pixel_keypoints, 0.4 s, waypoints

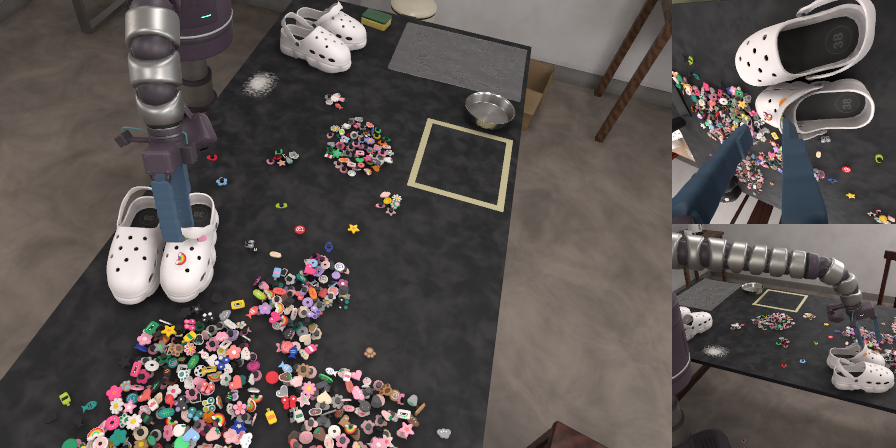R -311 -3 1059, 2 87 50, 4 -50 86, 54. Camera 1733, 9 -63 -77

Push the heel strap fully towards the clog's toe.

R337421503342514504353487503
